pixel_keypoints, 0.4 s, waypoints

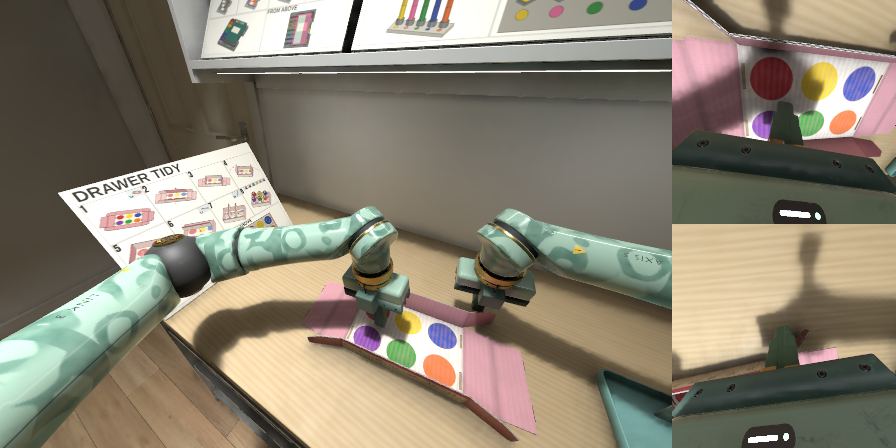R 299 170 471, 19 70 69, 90 16 -41, 0. L 90 193 455, 20 84 50, 82 14 -55, 0. Base. Camera 1238, 0 -83 -55

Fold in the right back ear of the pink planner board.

R657572500632615503647622497 L536584531548650518536644520 B500500500
